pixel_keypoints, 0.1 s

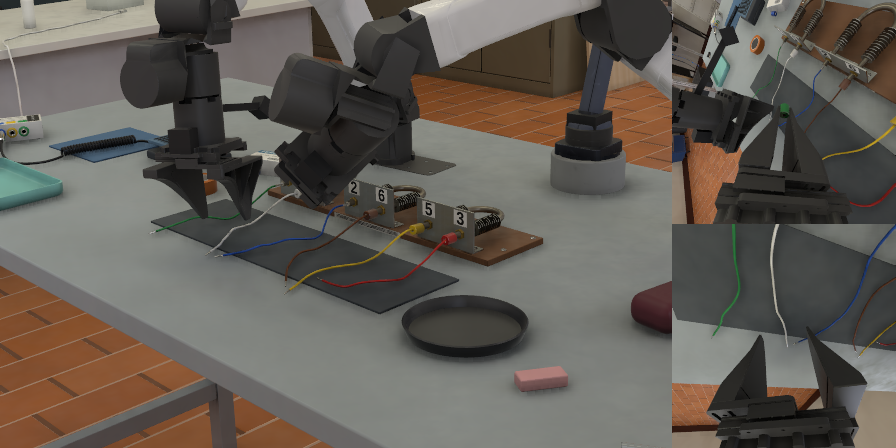R -135 -17 1366, 6 97 22, 92 3 -39, 56. L -15 -75 1297, -40 33 85, 70 71 6, 11. Camera 1293, -4 -94 -33

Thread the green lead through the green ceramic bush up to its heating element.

R375331508358471511408478506 L530338500495414500478389500
